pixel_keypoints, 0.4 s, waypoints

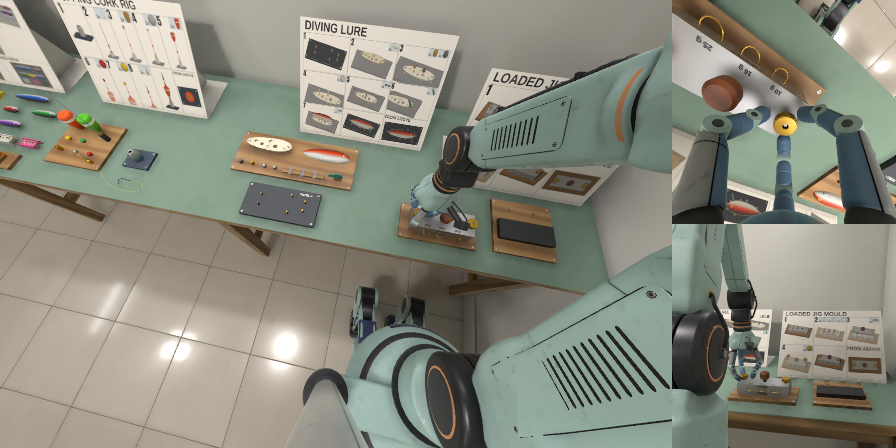R 229 -31 606, 0 37 93, -99 -12 4, 36, tips 0 -26 147, 22 13 146, -22 12 146. Base. Camera 624, 0 -36 -93

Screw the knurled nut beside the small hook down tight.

R602449501588474512578491489t500503499i498499500m502499500 B500500500
